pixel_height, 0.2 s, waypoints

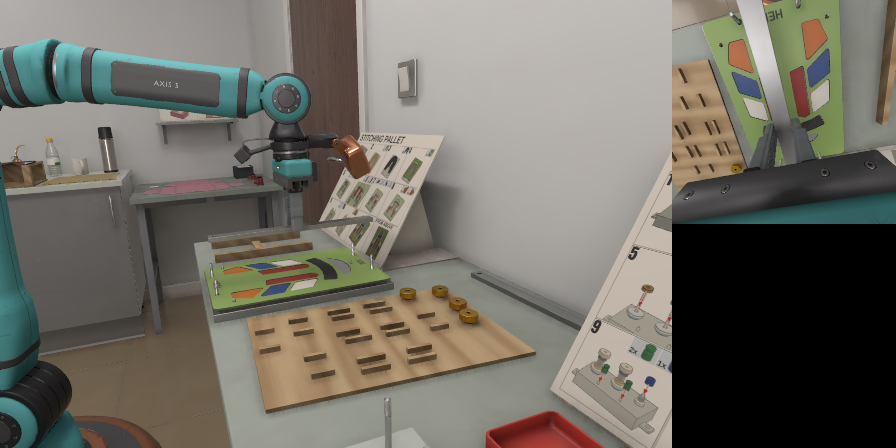R -85 189 798, 0 100 -1, -35 0 94, 22. Camera 310, -1 24 97, 100 4 0

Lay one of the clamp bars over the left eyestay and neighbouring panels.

R284233089501500500492
